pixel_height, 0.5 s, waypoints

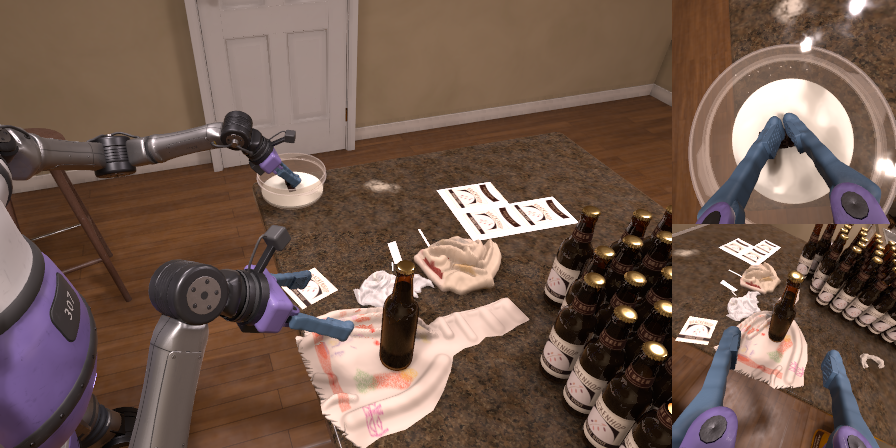R -22 540 500, 70 57 43, 53 0 -85, 100. L -110 731 1108, 57 79 22, 35 0 -94, 1. Camera 770, 0 62 78, 100 0 0

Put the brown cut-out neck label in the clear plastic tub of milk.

R320303231500500500501 L292177045501501500539
